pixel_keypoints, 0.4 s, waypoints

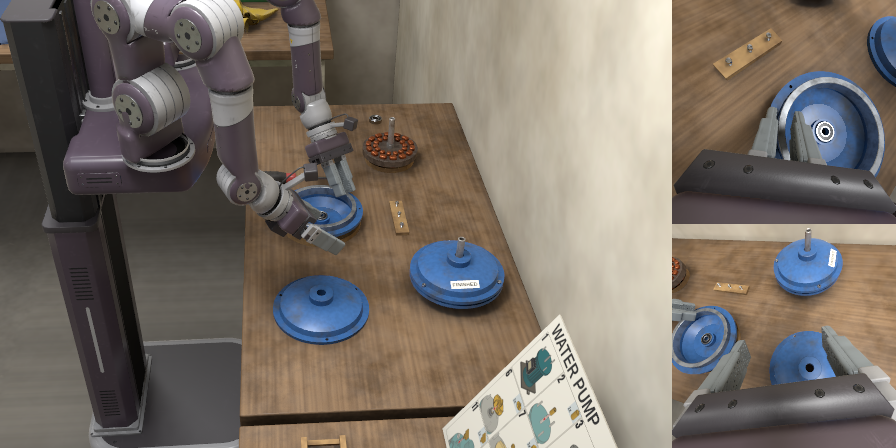R -22 12 1477, 63 38 67, 43 56 -71, 94. L 19 -80 1785, 36 93 7, -73 33 -60, 21. Base. Camera 1080, 2 -79 -61

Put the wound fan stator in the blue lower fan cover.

R444471500 L495334505508414502529396515 B500500500
